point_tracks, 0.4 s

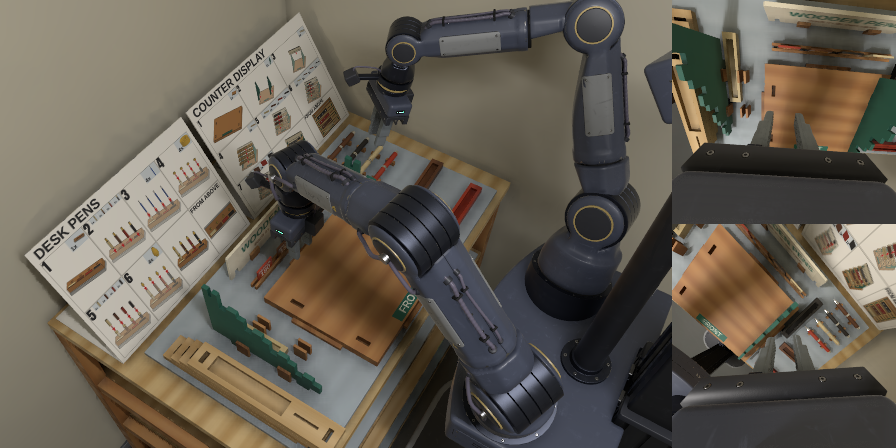R 84 -183 1367, -18 65 74, -31 -75 58, 25. L -67 41 1273, -1 61 79, 54 -67 51, 30. Base. Camera 2058, 1 -61 -79
0: (390.8, 86.4, 1.278)
1: (380.0, 140.8, 1.354)
2: (372.6, 126.1, 1.380)
10: (297.0, 204.7, 1.178)
11: (306.8, 235.6, 1.286)
12: (292.0, 253.5, 1.260)
base: (0.000, 0.000, 0.000)

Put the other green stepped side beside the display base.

0: (343.4, 106.1, 1.310)
1: (336.6, 160.2, 1.380)
2: (324.3, 147.3, 1.402)
10: (253.2, 244.9, 1.129)
11: (267.3, 273.7, 1.237)
12: (251.0, 293.0, 1.211)
